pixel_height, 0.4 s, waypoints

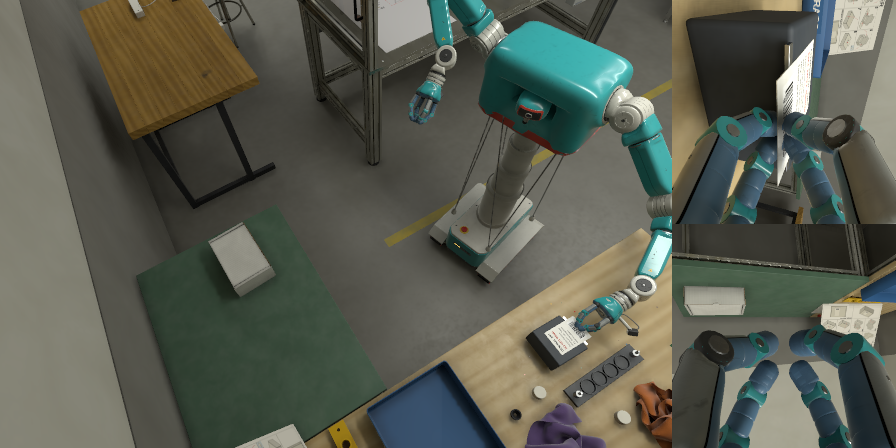R 183 1052 1035, -46 64 -62, 20 -61 -77, 15, tips 0 -14 123, 14 0 123, 0 15 123, -15 0 123. L 638 1319 380, -85 28 -44, 16 -67 -72, 4, tips 0 9 124, 9 0 124, 0 -9 124, -8 0 124. Base. Camera 1396, -8 86 51, 100 9 0

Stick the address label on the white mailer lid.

R416118344500500500501t500500500i500500500m500501501r500500500 L579326077500500500496t500485492i480500488m500521487r518500487 B500500500
